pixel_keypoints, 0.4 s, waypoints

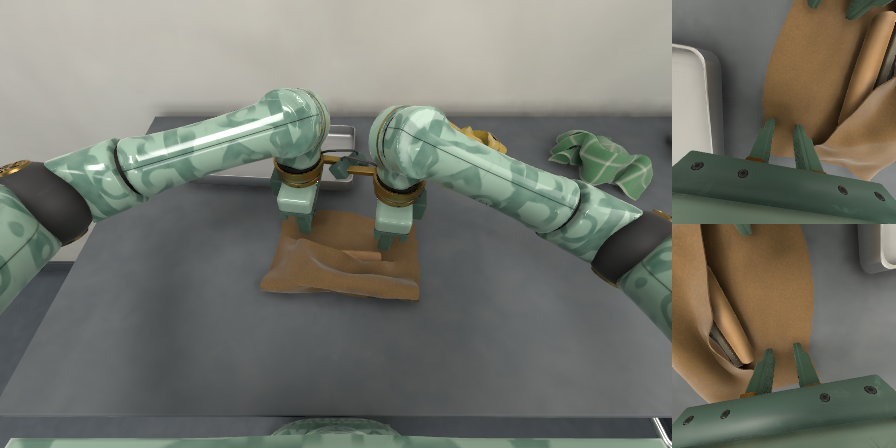R 85 19 527, 0 56 83, 15 -82 55, 27. L -52 -9 547, 0 56 83, -14 82 -55, 27. Base. Head 0 55. Camera 1317, 0 -57 -82

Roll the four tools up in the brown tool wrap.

R558452504547532508548506498 L464426504468507508472483498 B500500500
